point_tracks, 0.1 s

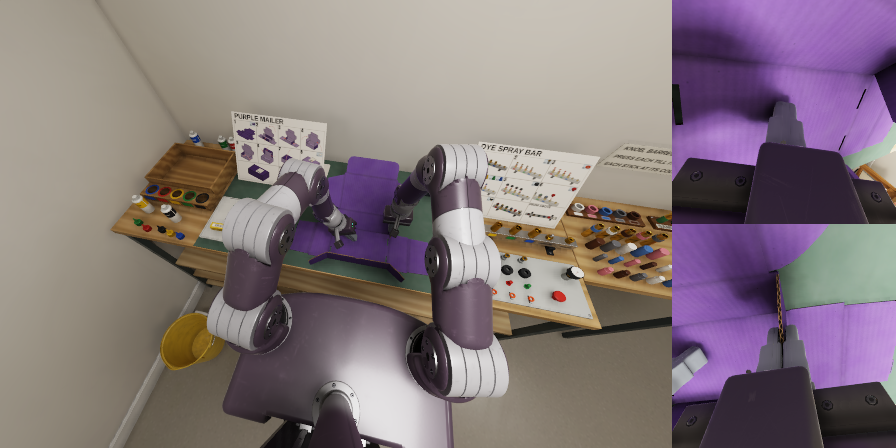R 219 14 885, 2 45 89, 99 13 -9, 6. L 73 54 928, 50 44 75, 86 -12 -50, 0. Base. Camera 1684, 0 -53 -85
0: (398.2, 211.4, 0.777)
1: (387.8, 226.2, 0.886)
2: (394.5, 227.1, 0.884)
10: (338.5, 223.4, 0.838)
11: (355.0, 236.0, 0.923)
12: (350.6, 236.5, 0.933)
base: (0.000, 0.000, 0.000)

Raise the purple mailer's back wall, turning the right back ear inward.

0: (397.1, 219.0, 0.777)
1: (386.9, 233.3, 0.884)
2: (393.5, 234.1, 0.882)
10: (338.8, 224.4, 0.844)
11: (355.5, 236.7, 0.929)
12: (350.1, 237.2, 0.941)
